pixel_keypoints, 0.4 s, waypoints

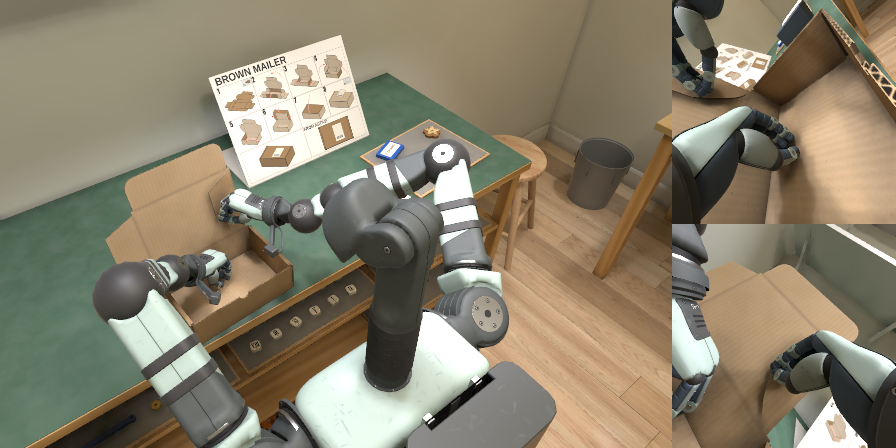R -242 -13 1181, -62 35 70, -68 -69 -26, 0, tips 11 36 102, 18 44 105, 3 41 105, -10 40 101. L -255 127 1212, 6 60 80, -37 76 -54, 8, tips 13 -32 103, 18 -53 106, 4 -53 105, -10 -53 102. Base. Camera 1753, 1 -72 -70

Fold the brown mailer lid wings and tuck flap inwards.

R453448508422496492415490489t500499501i500500499m500501501r500502501 L373544504380603498391574509t497524502i500500500m500500500r500500500
